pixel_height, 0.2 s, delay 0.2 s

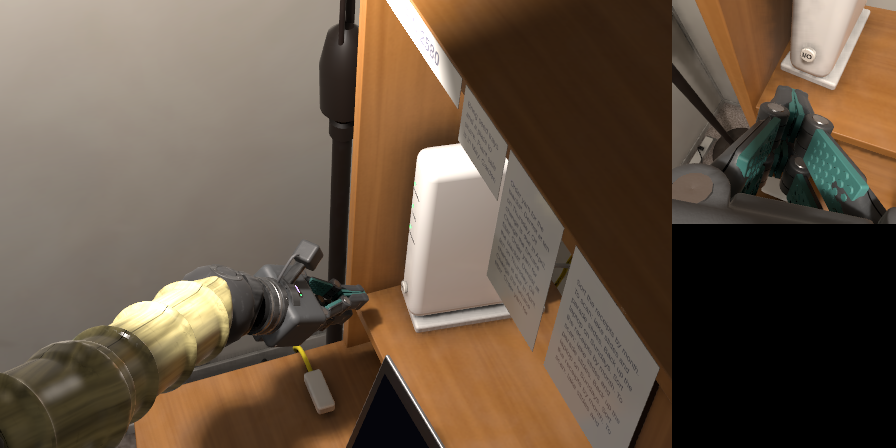R 38 1052 854, 62 60 51, 48 22 -85, 0. Camera 1103, 2 73 68, 100 -3 0

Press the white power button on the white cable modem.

R354302049501497501500
